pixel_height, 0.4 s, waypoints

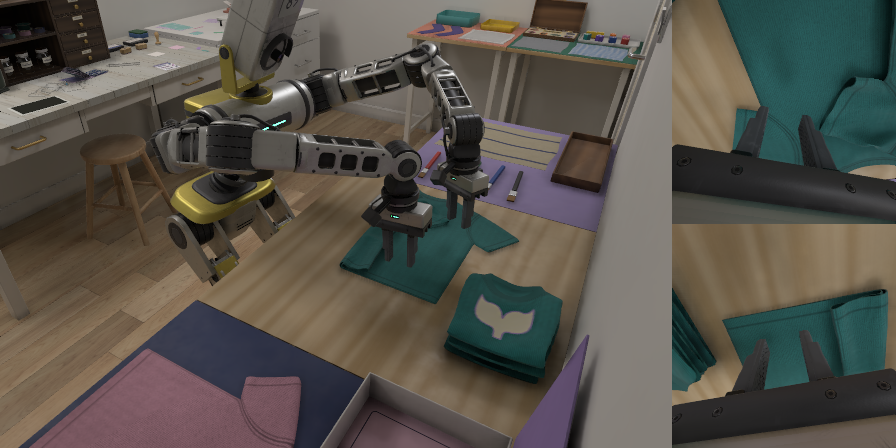R 132 597 770, 7 100 -4, -86 8 50, 37. L 279 597 912, 7 100 -4, -49 7 87, 37. Base. Camera 660, 0 56 83, 100 -1 0

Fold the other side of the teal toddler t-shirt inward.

R425274045503500505497 L497223044503502505494 B500500500
